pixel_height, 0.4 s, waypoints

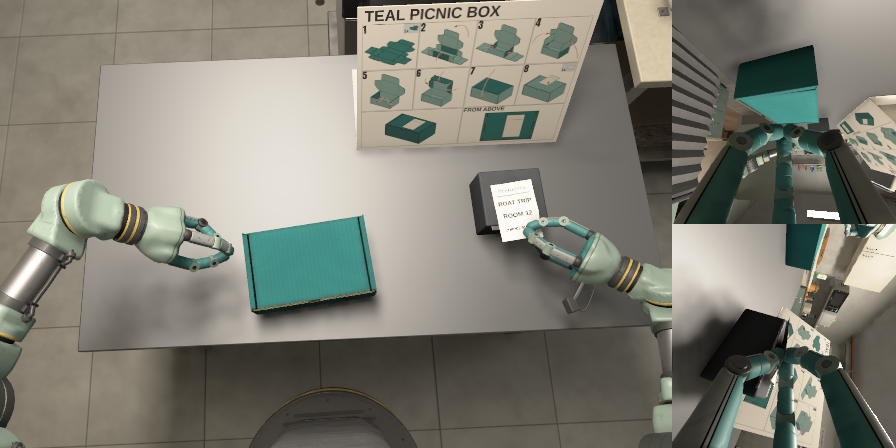R 357 923 227, -83 23 51, -3 -93 37, 0, tips 0 -7 146, 6 3 146, -5 6 146. L -195 862 181, 71 69 -10, -22 36 91, 0, tips 0 7 146, 6 -5 147, -7 -4 147. Base. Camera 1016, 0 97 25, 100 0 0

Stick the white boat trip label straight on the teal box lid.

R528223170489501502501t500507496i490495494m507493495 L222249155500499500500t500497498i495502497m505502497 B500500500
